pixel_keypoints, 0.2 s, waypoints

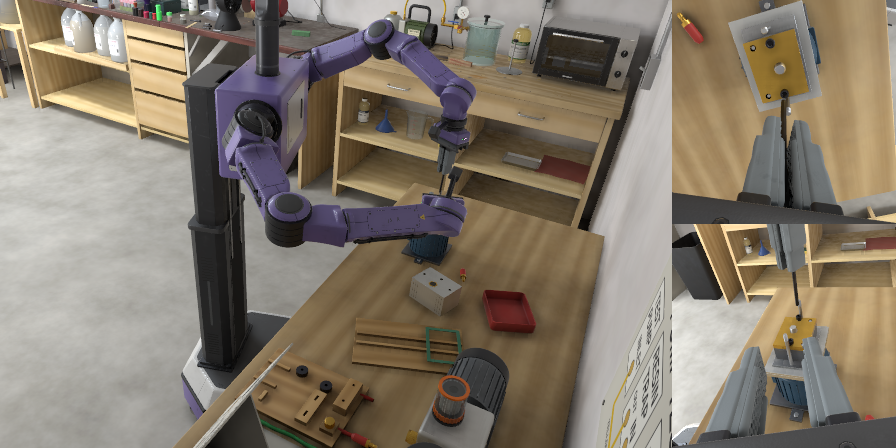R 257 -62 1384, 11 -23 97, 99 12 -9, 29. L 303 -155 1546, -6 84 53, -59 -46 66, 8. Base. Camera 934, 6 -85 -53

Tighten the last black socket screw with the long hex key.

R605476500 L614351497604411492610413501 B500500500
